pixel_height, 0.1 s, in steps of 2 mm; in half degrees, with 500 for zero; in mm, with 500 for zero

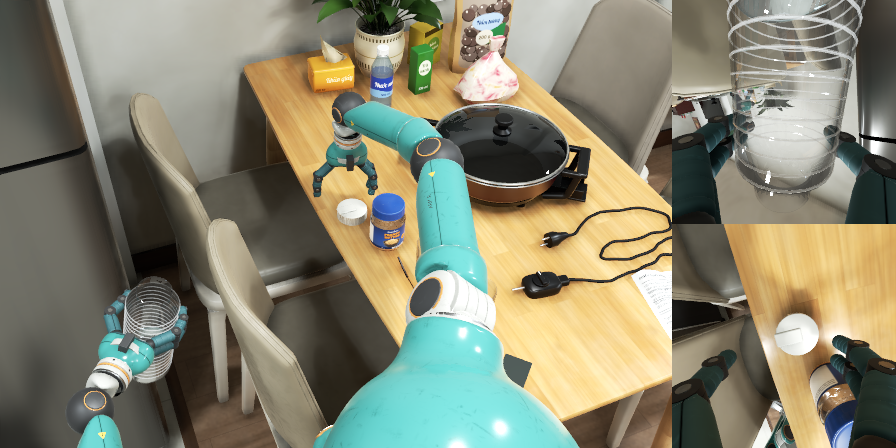R 17 1113 1306, -4 99 10, 98 2 18, 106, tips 0 -62 145, 12 61 147, -12 60 147. L -325 1022 874, 24 9 97, -93 -25 25, 84, tips 0 53 145, 12 -49 147, -12 -48 147. Camera 1955, 0 68 73, 100 0 0

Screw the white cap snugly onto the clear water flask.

R350191416501501500501t500500500i500500500m500500500 L153306467500500501485t500471497i500525497m500524497
